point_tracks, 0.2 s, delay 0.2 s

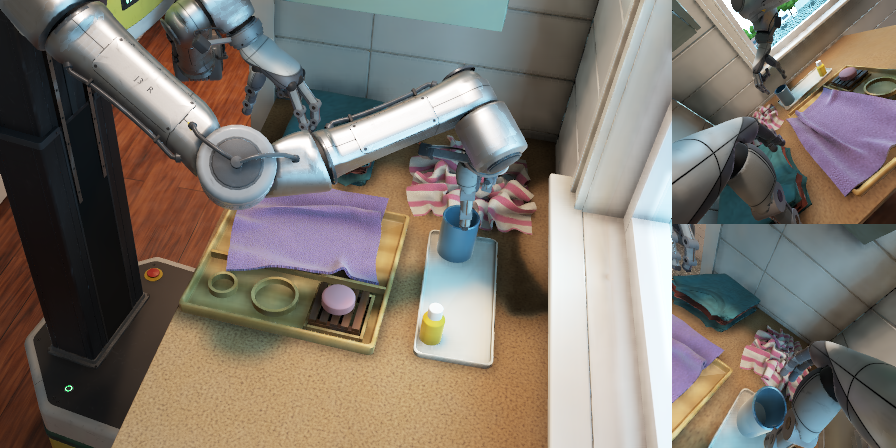R 211 -36 1277, -5 74 67, 25 -64 72, 79, tips 11 3 134, 26 99 136, 7 98 135, -11 44 71. L -105 -187 1398, -5 73 68, -94 -26 21, 104, tips 9 10 133, 26 -112 135, 6 -113 135, -11 -43 72. Base. Camera 943, 5 -74 -68
0: (477.6, 141.0, 1.196)
1: (460.9, 220.3, 1.241)
2: (468.7, 182.1, 1.313)
3: (0.011, 0.003, 0.134)
4: (0.026, 0.099, 0.136)
5: (0.007, 0.098, 0.135)
6: (-0.011, 0.044, 0.071)
10: (275.9, 58.8, 1.316)
11: (244.0, 109.8, 1.411)
12: (308.3, 126.1, 1.384)
13: (0.009, 0.010, 0.133)
14: (0.026, -0.112, 0.135)
15: (0.006, -0.113, 0.135)
16: (-0.011, -0.043, 0.072)
base: (0.000, 0.000, 0.000)

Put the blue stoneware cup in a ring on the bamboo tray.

0: (473.0, 160.7, 1.223)
1: (456.9, 236.0, 1.270)
2: (464.6, 200.7, 1.337)
3: (0.011, 0.006, 0.134)
4: (0.026, 0.095, 0.136)
5: (0.007, 0.092, 0.135)
6: (-0.011, 0.043, 0.070)
10: (275.9, 58.7, 1.316)
11: (243.9, 109.8, 1.411)
12: (308.3, 126.1, 1.384)
